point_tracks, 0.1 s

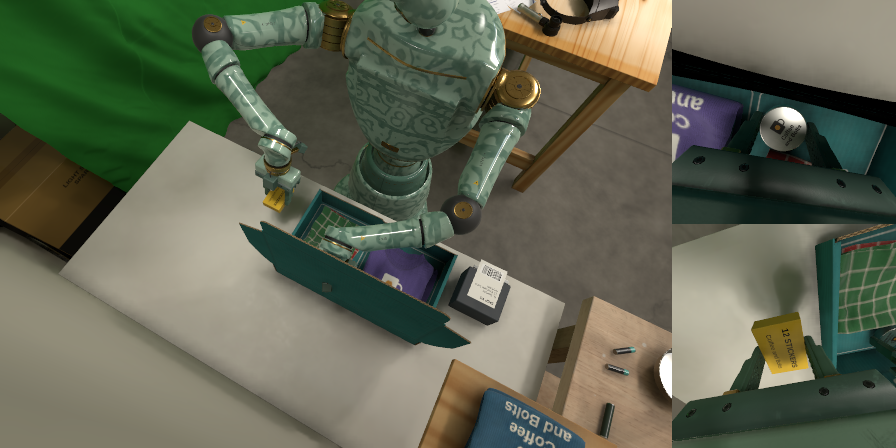R -163 -80 1075, -12 54 83, 88 45 -16, 54. L -13 161 1086, -9 56 82, -88 -42 20, 59. Base. Camera 1864, 2 -39 -92
0: (276.8, 166.0, 0.975)
1: (265.8, 188.7, 1.081)
2: (288.3, 200.2, 1.069)
10: (334.2, 259.2, 0.988)
11: (318.4, 273.5, 1.094)
12: (342.9, 286.1, 1.079)
base: (0.000, 0.000, 0.000)

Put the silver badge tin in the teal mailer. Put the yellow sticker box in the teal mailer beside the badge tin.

0: (276.8, 166.0, 0.975)
1: (266.2, 188.8, 1.081)
2: (287.9, 200.1, 1.069)
10: (334.2, 259.2, 0.987)
11: (316.0, 272.4, 1.095)
12: (345.2, 287.4, 1.077)
